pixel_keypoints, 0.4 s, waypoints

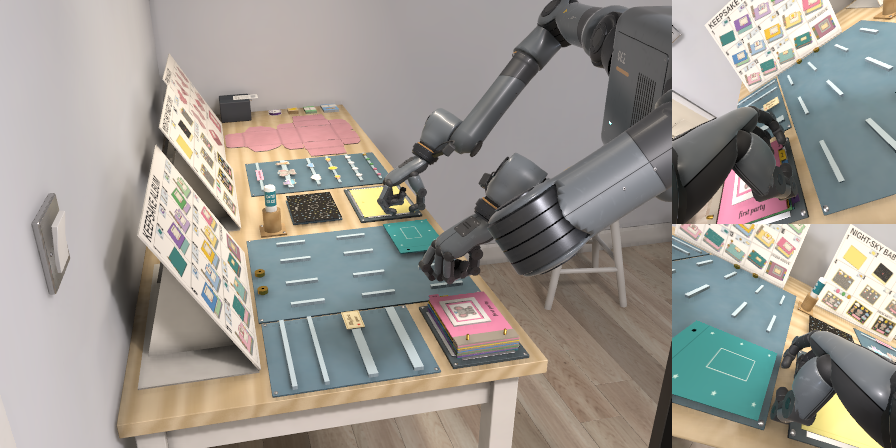R 156 -24 1534, 7 97 23, -100 7 -1, 16, tips 17 24 107, 26 69 109, 6 44 74, -13 40 66. L 211 103 1196, 3 87 48, 94 -18 27, 16, tips 17 -24 107, 26 -69 109, 6 -44 75, -13 -41 67. Base. Camera 649, -3 -91 -42

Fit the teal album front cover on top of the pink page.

R563408500574482500556484500t500500501i500500500m500500499r500500500 L605471566609544569590551569t500500500i500500500m500500500r500500500 B500500500
